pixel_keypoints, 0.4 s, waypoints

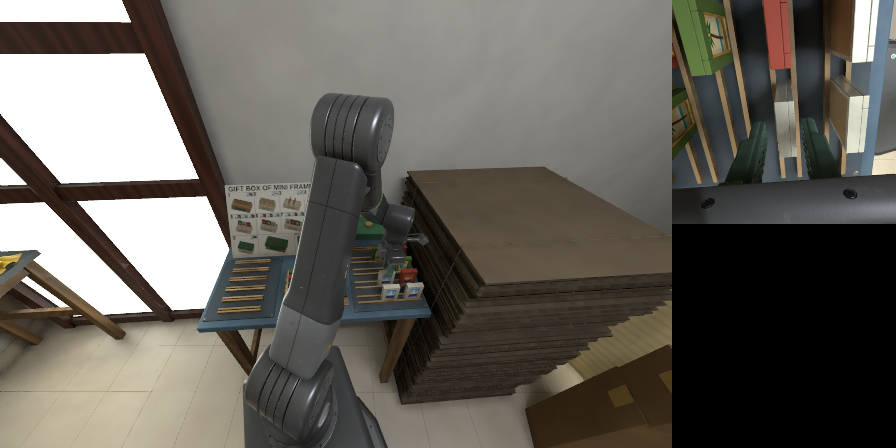R 181 158 782, -1 77 63, 8 63 -77, 29. Base. Camera 1530, 0 -77 -63

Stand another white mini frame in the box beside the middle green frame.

R555531503549559503552575503 B500500500
